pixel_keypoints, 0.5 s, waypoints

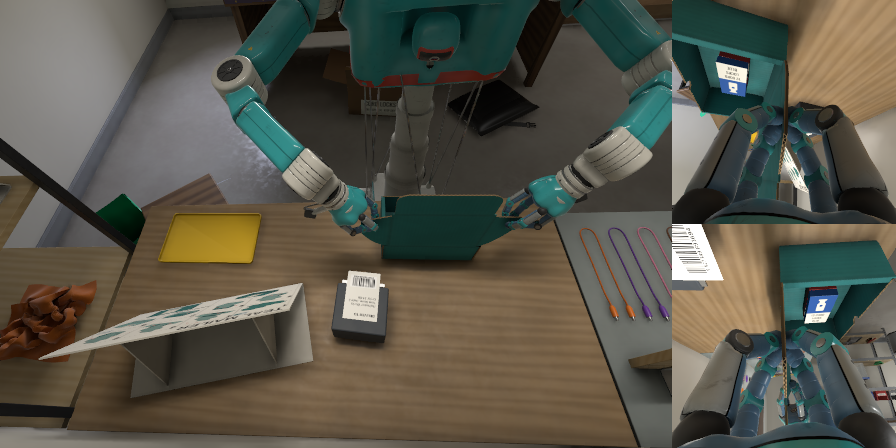R 77 1 732, 59 42 69, 62 -79 -5, 2, tips 0 -8 122, 7 0 122, 0 7 122, -7 0 123. L 375 -4 711, -46 53 71, 77 64 2, 3, tips 0 8 122, 7 0 122, 0 -9 122, -7 0 122. Base. Camera 810, -7 -52 -85

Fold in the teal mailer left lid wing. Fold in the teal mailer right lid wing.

R504447517531497507536491506t500522483i467500470m500468470r534500469 L718432516673494507667487505t500479484i466500469m500532472r532500471 B500500500
